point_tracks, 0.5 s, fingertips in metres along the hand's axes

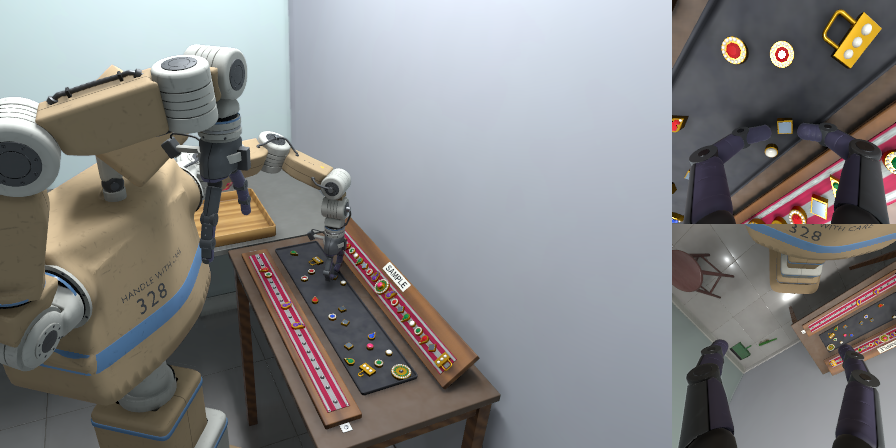R -164 7 818, -2 87 48, 22 -47 86, 126, tips 0 -74 146, 0 74 147. L -7 158 1636, -2 87 48, 36 -45 82, 27, tips 0 22 130, 0 -21 131. Base. Camera 947, 2 -87 -49
0: (220.8, 153.5, 0.760)
1: (206.9, 251.9, 0.756)
2: (244.7, 206.1, 0.881)
3 thumb: (0.000, -0.074, 0.146)
4 index: (0.000, 0.074, 0.147)
10: (333.5, 240.9, 1.578)
11: (335.5, 270.7, 1.655)
12: (329.9, 278.8, 1.617)
13 thumb: (0.000, 0.022, 0.130)
14 index: (0.000, -0.021, 0.131)
base: (0.000, 0.000, 0.000)

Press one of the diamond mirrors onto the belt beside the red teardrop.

0: (221.2, 153.6, 0.760)
1: (207.2, 252.1, 0.756)
2: (245.0, 206.2, 0.881)
10: (333.6, 242.4, 1.581)
11: (335.1, 272.9, 1.655)
12: (330.8, 279.2, 1.625)
13 thumb: (0.000, 0.016, 0.130)
14 index: (0.000, -0.016, 0.131)
